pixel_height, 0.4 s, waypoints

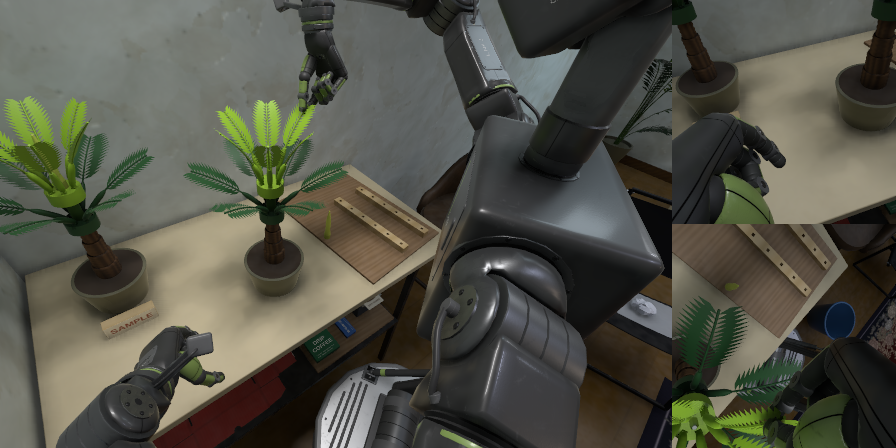R -35 264 654, -31 76 -57, 67 60 44, 0, tips 17 39 124, 20 50 125, 7 45 63, -10 43 56, -22 42 51. L -166 537 255, 38 87 32, 63 1 -78, 40, tips 15 -9 124, 15 -85 125, 7 -43 74, -10 -40 66, -21 -39 59. Base. Camera 745, 6 66 75, 100 -9 0

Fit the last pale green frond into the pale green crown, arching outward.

R306109477499502500500t502515494i500485493m500500500r500500500l500500500 L206357208499501500501t500501500i500500500m500500500r500500500l500500500 B500500501
